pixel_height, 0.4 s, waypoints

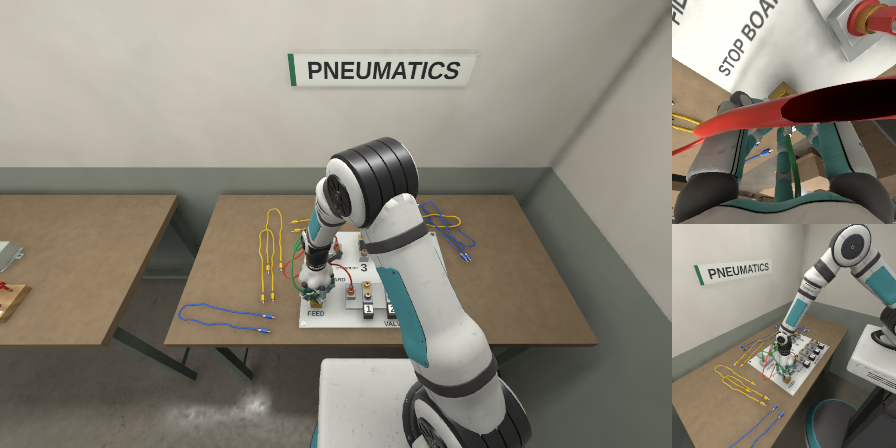R -64 857 415, -5 99 -13, -17 -14 -98, 28, tips 0 -22 146, 20 -7 146, 13 18 146, -13 17 146, -20 -7 146. Base. Camera 933, 0 77 64, 100 0 0

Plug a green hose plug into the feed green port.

R315290085500500500514t500493500i507498501m503505501r495511501l493497501 B500500500
